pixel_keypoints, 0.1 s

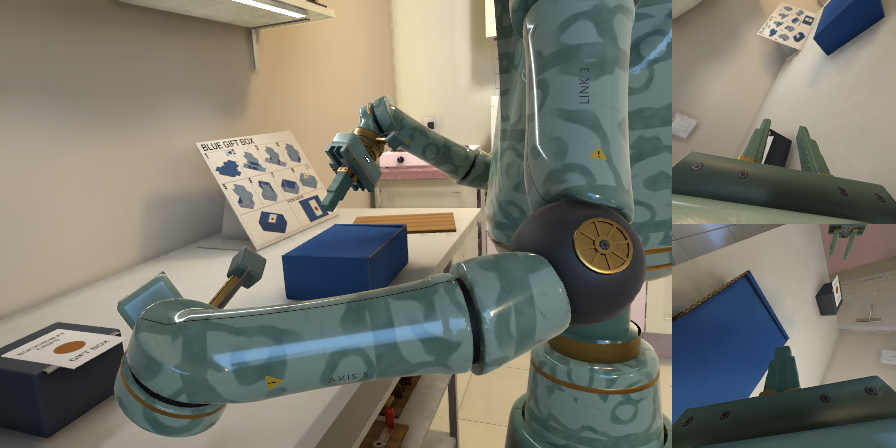R -11 -36 932, -48 79 -39, -50 -60 -62, 0. L -170 105 557, -32 4 95, 55 82 15, 37. Base. Camera 1173, -8 -97 -21

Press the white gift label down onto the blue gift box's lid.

R523393500496474502489462498 L321706425322698433298635432 B500500500
